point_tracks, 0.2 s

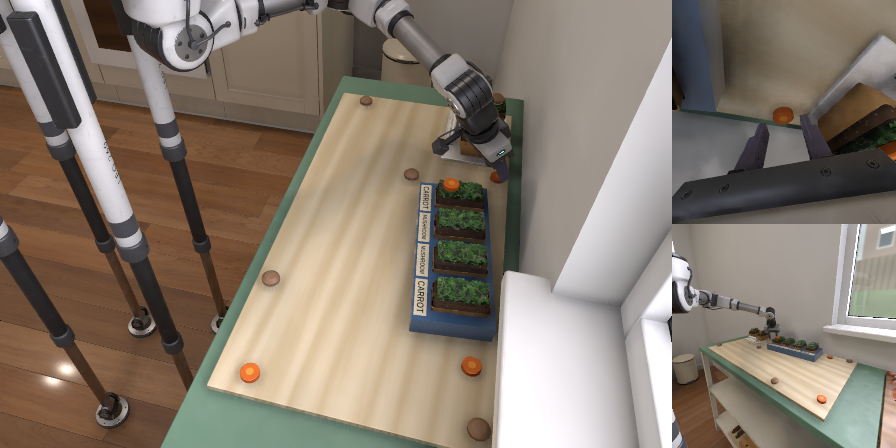R 331 -116 1094, 45 50 75, -36 -66 66, 43. Base. Camera 1545, 0 -70 -71
0: (481.8, 130.5, 1.005)
1: (504.3, 176.1, 1.074)
2: (487.4, 158.0, 1.115)
base: (0.000, 0.000, 0.000)

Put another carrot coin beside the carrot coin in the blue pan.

0: (483.6, 134.0, 1.012)
1: (505.1, 178.9, 1.082)
2: (488.6, 161.3, 1.122)
